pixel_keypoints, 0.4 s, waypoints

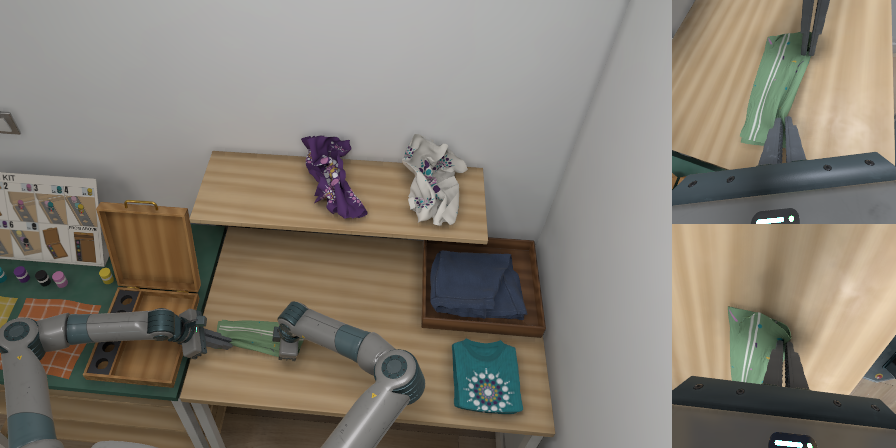R -153 379 1803, -18 52 83, -3 85 -53, 5. L -325 355 1823, 53 34 77, 24 81 -53, 7. Base. Camera 1637, -1 -64 -76

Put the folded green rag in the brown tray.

R452668500448687499447695502 L362664501391684500390668502 B500500500
